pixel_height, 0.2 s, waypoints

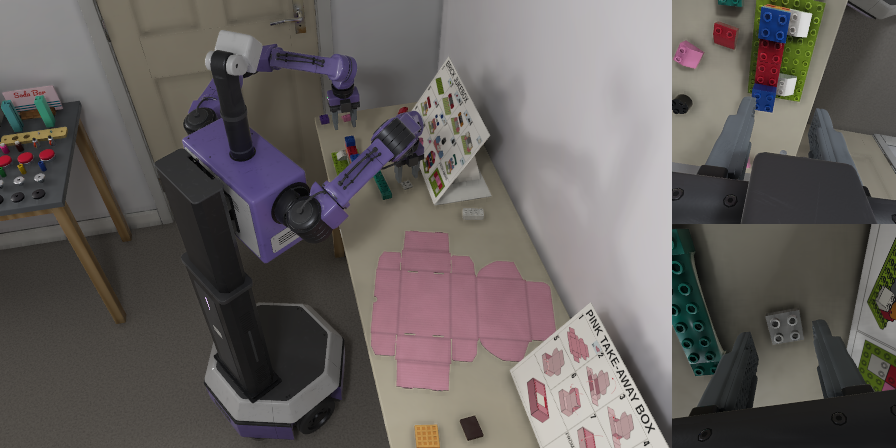R 157 1434 1494, 0 100 -1, 94 0 35, 47. L -39 1292 1600, 0 100 0, -98 0 -19, 47. Base. Camera 1479, -4 74 67, 100 5 0

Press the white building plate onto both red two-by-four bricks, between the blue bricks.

L344122187500500500500 B500500500
